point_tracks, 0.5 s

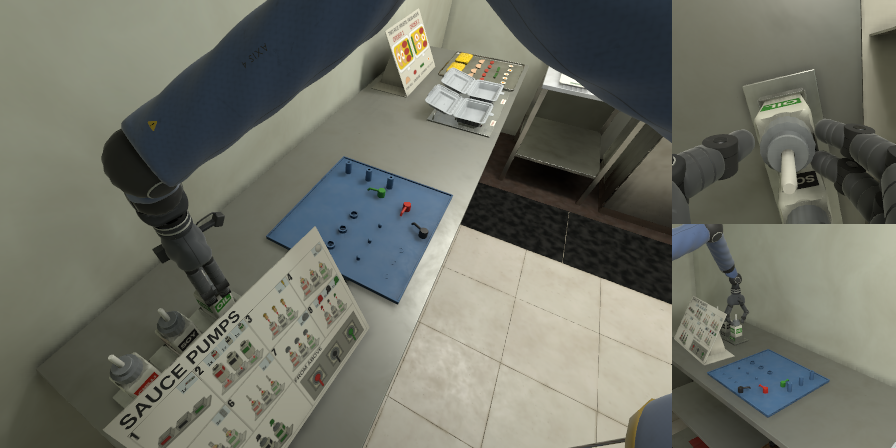R -279 124 687, 0 67 74, 68 55 -49, 50, tips 0 -37 176, 15 36 178, -15 35 178. Base. Camera 729, 1 -67 -74
0: (186.1, 246.5, 0.598)
1: (197.8, 270.5, 0.705)
2: (213.5, 291.3, 0.670)
3: (0.000, -0.037, 0.176)
4: (0.015, 0.036, 0.178)
5: (-0.015, 0.035, 0.178)
base: (0.000, 0.000, 0.000)

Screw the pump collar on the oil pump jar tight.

0: (186.1, 246.5, 0.598)
1: (199.1, 272.2, 0.702)
2: (212.1, 289.5, 0.673)
3: (0.000, -0.029, 0.176)
4: (0.015, 0.031, 0.178)
5: (-0.015, 0.033, 0.177)
